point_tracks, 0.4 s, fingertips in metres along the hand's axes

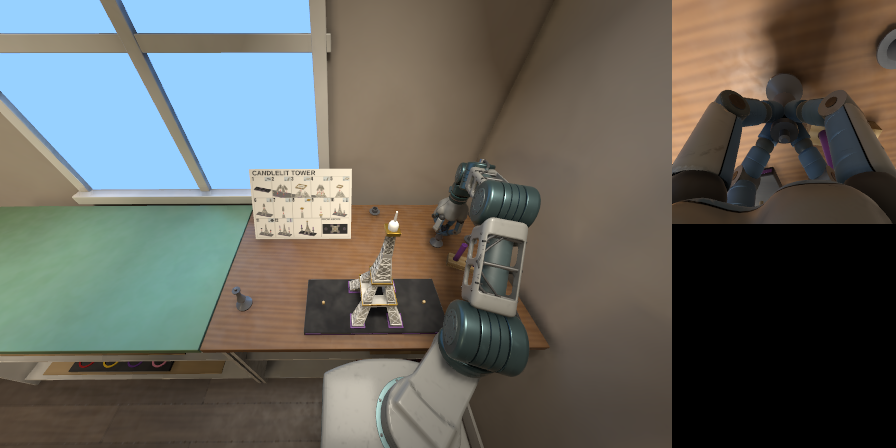R 428 26 902, 0 70 71, 50 61 -61, 7, tips 0 -13 155, 14 0 155, 0 13 155, -13 0 156. Base. Head 0 45. Camera 754, 0 -71 -71
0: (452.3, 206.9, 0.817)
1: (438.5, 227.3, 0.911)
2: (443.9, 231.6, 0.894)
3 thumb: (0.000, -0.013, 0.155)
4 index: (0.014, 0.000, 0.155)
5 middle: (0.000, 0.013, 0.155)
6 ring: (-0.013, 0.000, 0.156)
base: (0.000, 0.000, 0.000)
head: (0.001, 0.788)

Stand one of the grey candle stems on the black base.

0: (453.3, 204.8, 0.810)
1: (440.1, 226.2, 0.901)
2: (444.0, 229.3, 0.889)
3 thumb: (0.000, 0.018, 0.132)
4 index: (-0.032, 0.000, 0.113)
5 middle: (0.000, -0.031, 0.114)
6 ring: (0.033, 0.000, 0.112)
